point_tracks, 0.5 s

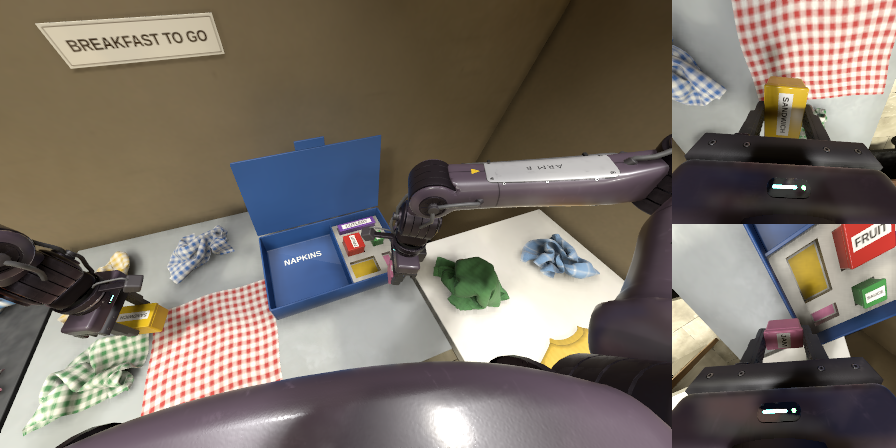R 153 121 586, 0 62 78, 8 -78 62, 49. L -444 208 502, -1 62 79, 12 78 -61, 52. Base. Head -8 52. Camera 669, 0 -61 -79
0: (405.4, 244.2, 0.492)
1: (395.2, 282.0, 0.564)
2: (393.0, 257.7, 0.607)
10: (90.0, 297.1, 0.408)
11: (128.7, 333.8, 0.480)
12: (142.2, 300.5, 0.524)
base: (0.000, 0.000, 0.000)
head: (-0.139, 0.906)

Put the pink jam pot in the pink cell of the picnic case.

0: (405.0, 234.4, 0.507)
1: (396.3, 271.0, 0.583)
2: (391.3, 249.9, 0.622)
10: (118.9, 281.7, 0.424)
11: (153.8, 317.7, 0.499)
12: (163.1, 289.2, 0.539)
